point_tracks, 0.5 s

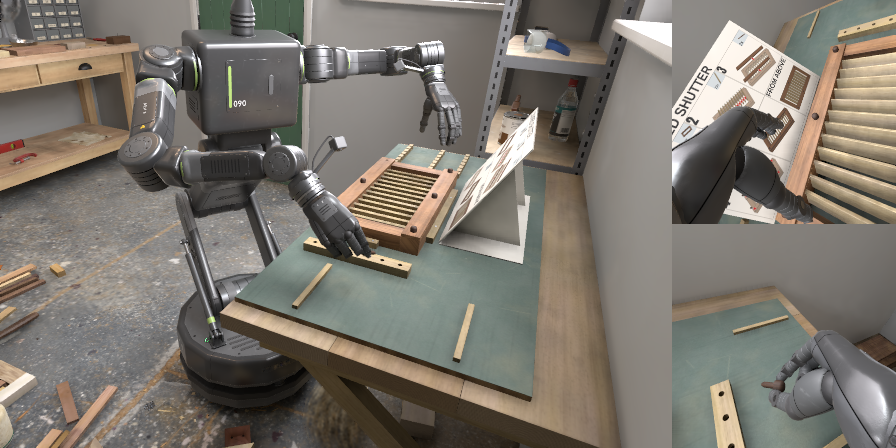R 53 49 879, 49 66 58, 39 43 -82, 5, tips 16 31 125, 16 58 126, 7 44 68, -10 41 60, -21 40 55. L 271 -248 1261, -6 88 47, -36 -45 81, 96, tips 15 13 123, 21 -105 124, 4 -106 125, -12 -106 122, -28 -104 102. Base. Camera 1333, 5 -88 -47
0: (331.8, 206.4, 0.810)
1: (359.5, 245.3, 0.889)
2: (365.1, 251.3, 0.869)
3: (0.016, 0.031, 0.125)
4: (0.016, 0.058, 0.126)
5: (0.007, 0.044, 0.068)
6: (-0.010, 0.041, 0.060)
7: (-0.021, 0.040, 0.055)
10: (439.5, 89.8, 1.205)
11: (421.7, 127.8, 1.308)
12: (444.0, 140.1, 1.213)
13: (0.015, 0.013, 0.123)
14: (0.021, -0.105, 0.124)
15: (0.004, -0.106, 0.125)
16: (-0.012, -0.106, 0.122)
17: (-0.028, -0.104, 0.102)
base: (0.000, 0.000, 0.000)

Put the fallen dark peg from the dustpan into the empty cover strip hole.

0: (349.0, 185.4, 0.845)
1: (356.3, 236.4, 0.914)
2: (361.7, 240.4, 0.898)
3: (0.016, 0.038, 0.123)
4: (0.017, 0.050, 0.124)
5: (0.006, 0.044, 0.067)
10: (439.6, 89.8, 1.205)
11: (421.7, 127.9, 1.308)
12: (444.0, 140.2, 1.213)
16: (-0.012, -0.107, 0.122)
